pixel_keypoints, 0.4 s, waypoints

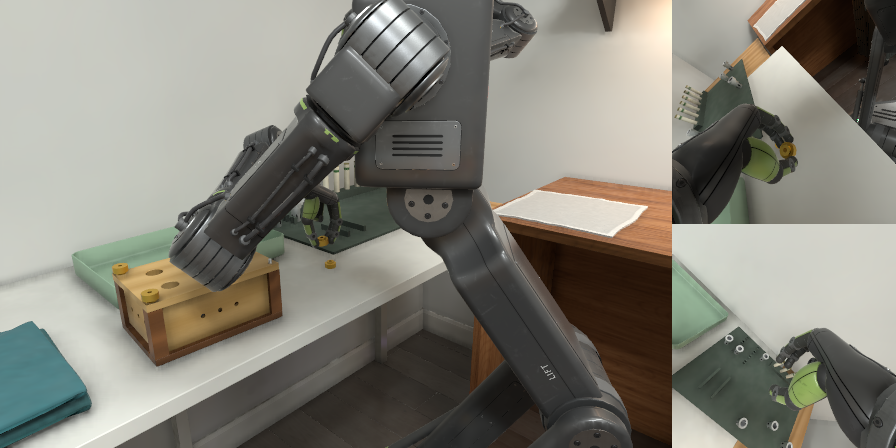R 59 -419 1201, 3 95 31, -83 -14 53, 33, tips 15 23 125, 24 70 126, 6 70 126, -10 40 66, -22 39 59. L -28 30 985, 4 95 29, -74 23 -63, 18, tips 16 -29 124, 24 -62 125, 7 -62 125, -10 -43 56, -22 -42 51. Base. Camera 1192, -3 -95 -31

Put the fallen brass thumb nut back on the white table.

R522164500533243498513244502t500500500r500500500l500500500 L511460562508543569518539553t501491498i499505498m500503498r500500500l500500500 B500500500
